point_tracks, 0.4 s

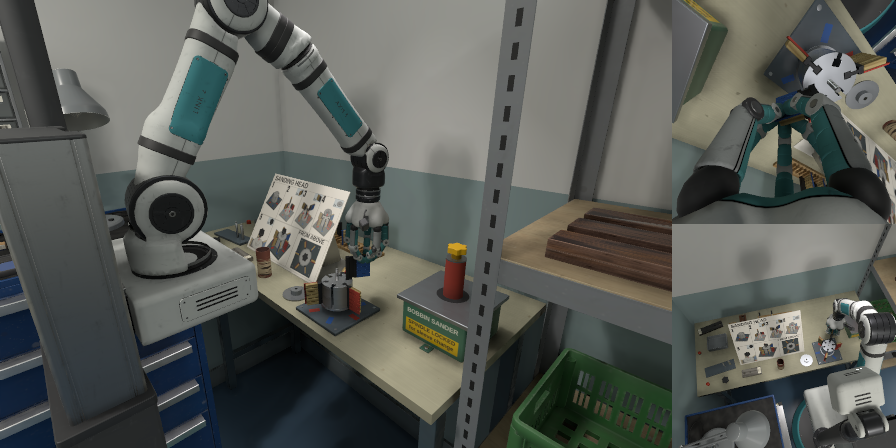R 76 83 911, -1 95 31, -45 -28 85, 10, tips 0 -10 145, 13 -7 144, 8 14 145, -6 11 145, -14 -5 144. Base. Camera 526, -2 -94 -33
0: (366.4, 210.4, 0.874)
1: (367.8, 257.9, 0.898)
2: (361.6, 253.6, 0.924)
3: (0.000, -0.010, 0.145)
4: (0.013, -0.007, 0.144)
5: (0.008, 0.014, 0.145)
6: (-0.006, 0.011, 0.145)
7: (-0.014, -0.005, 0.144)
base: (0.000, 0.000, 0.000)

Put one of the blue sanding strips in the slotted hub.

0: (366.2, 213.8, 0.876)
1: (366.6, 260.2, 0.905)
2: (362.5, 257.4, 0.922)
3: (-0.003, 0.005, 0.135)
4: (0.007, 0.008, 0.139)
5: (0.010, -0.003, 0.137)
6: (-0.003, -0.013, 0.130)
7: (0.001, 0.000, 0.135)
